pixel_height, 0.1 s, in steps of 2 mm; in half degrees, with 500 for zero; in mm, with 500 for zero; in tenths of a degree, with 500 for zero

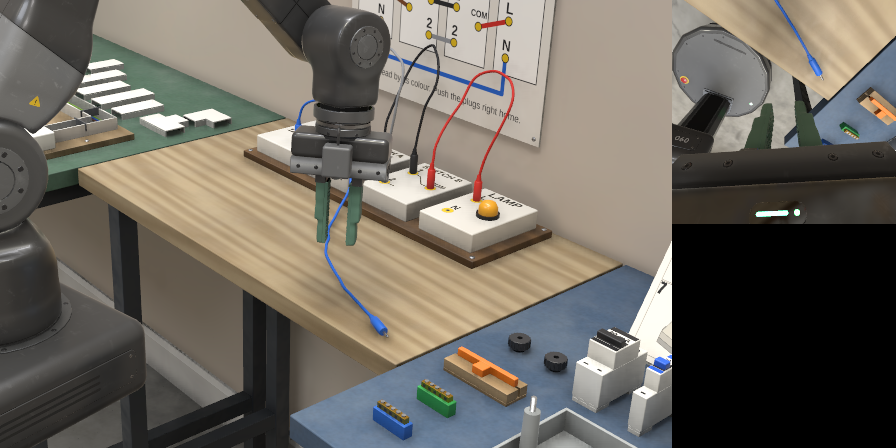R 17 545 1173, -3 99 -12, 99 1 -16, 23. Base. Camera 1473, 1 41 91, 100 -3 0

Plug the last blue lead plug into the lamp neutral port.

R338241460498498500500 B500500500
